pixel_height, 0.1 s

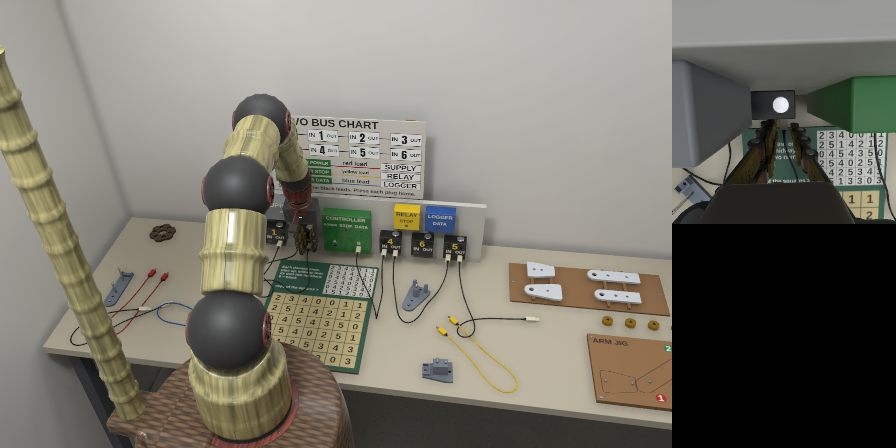R -145 1199 1380, 3 99 16, 99 0 -17, 21. Base. Camera 1264, -3 63 77, 100 5 0

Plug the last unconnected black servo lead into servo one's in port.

R307245065500500500501 B500500500
